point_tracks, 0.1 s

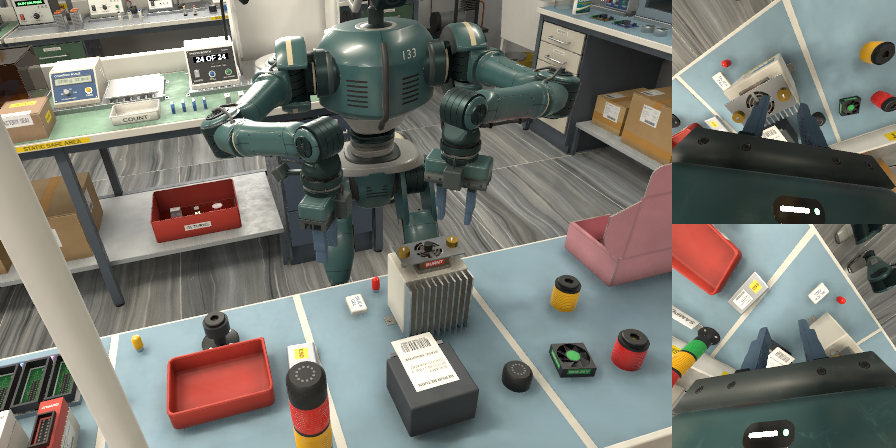R -16 42 893, 5 83 56, 32 -54 78, 40. L 224 -18 946, 6 83 55, 90 20 -40, 40. Base. Camera 756, -5 -83 -55
0: (321.8, 188.3, 0.826)
1: (320.4, 256.8, 0.869)
2: (331.6, 237.2, 0.916)
10: (458.4, 156.1, 0.880)
11: (469.5, 216.7, 0.934)
12: (438.2, 210.7, 0.958)
base: (0.000, 0.000, 0.000)

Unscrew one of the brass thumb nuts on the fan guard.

0: (321.9, 188.3, 0.826)
1: (320.4, 256.8, 0.869)
2: (331.6, 237.2, 0.916)
10: (458.2, 157.8, 0.881)
11: (469.3, 218.4, 0.935)
12: (438.2, 212.1, 0.959)
